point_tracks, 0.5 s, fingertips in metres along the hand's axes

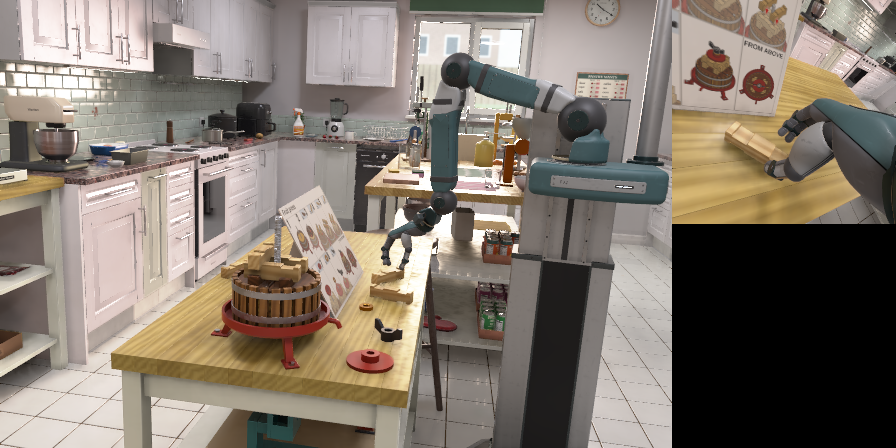R 172 116 1790, -22 97 4, -67 -18 72, 44, tips 15 17 124, 21 76 125, 4 76 125. Base. Camera 531, 4 -98 -21
0: (402.4, 222.5, 1.785)
1: (401.4, 264.6, 1.767)
2: (385.4, 259.7, 1.813)
3 thumb: (0.015, 0.017, 0.124)
4 index: (0.021, 0.076, 0.125)
5 middle: (0.004, 0.076, 0.125)
base: (0.000, 0.000, 0.000)

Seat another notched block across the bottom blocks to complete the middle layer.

0: (402.0, 229.4, 1.790)
1: (401.0, 271.5, 1.772)
2: (384.9, 266.3, 1.818)
4 index: (0.021, 0.077, 0.125)
